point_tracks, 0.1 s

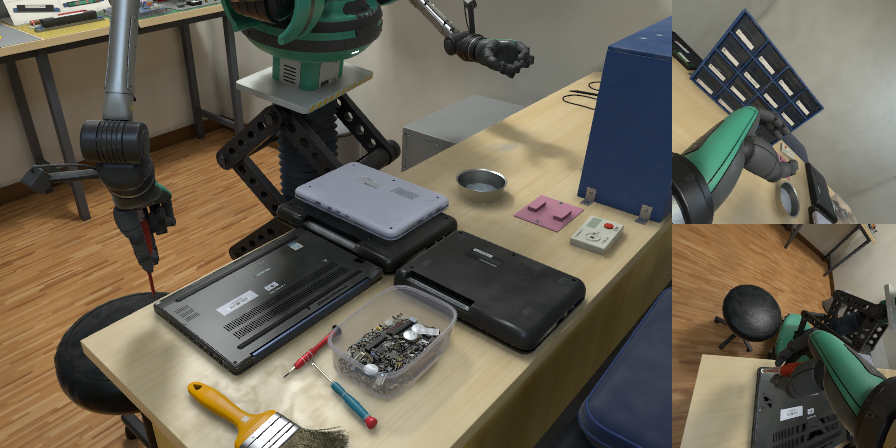R -274 51 879, 17 91 38, -30 -32 90, 10, tips 16 33 124, 23 59 125, 6 56 125, -10 43 56, -22 42 51. L 373 -357 1316, -19 52 -83, -98 -5 20, 42, tips 15 -18 124, 23 -75 126, 6 -75 125, -10 -40 66, -21 -39 60. Base. Camera 584, -2 -86 -51
0: (122.1, 180.9, 0.834)
1: (146.9, 262.1, 0.865)
2: (146.5, 254.6, 0.892)
3: (0.016, 0.033, 0.124)
4: (0.023, 0.059, 0.125)
5: (0.006, 0.056, 0.125)
6: (-0.010, 0.043, 0.056)
7: (-0.022, 0.042, 0.051)
10: (504.2, 43.8, 1.416)
11: (491.6, 59.2, 1.322)
12: (521.0, 59.2, 1.310)
13: (0.015, -0.018, 0.124)
14: (0.023, -0.075, 0.126)
15: (0.006, -0.075, 0.125)
16: (-0.010, -0.040, 0.066)
17: (-0.021, -0.039, 0.060)
base: (0.000, 0.000, 0.000)

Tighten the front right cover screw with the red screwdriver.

0: (115.5, 184.3, 0.825)
1: (150.7, 259.6, 0.871)
2: (143.7, 256.6, 0.886)
3: (0.018, 0.049, 0.119)
4: (0.021, 0.049, 0.122)
5: (0.006, 0.053, 0.124)
6: (-0.010, 0.044, 0.056)
7: (-0.021, 0.042, 0.050)
10: (504.2, 43.9, 1.416)
11: (491.7, 59.2, 1.323)
12: (521.1, 59.3, 1.311)
13: (0.015, -0.018, 0.125)
16: (-0.010, -0.041, 0.066)
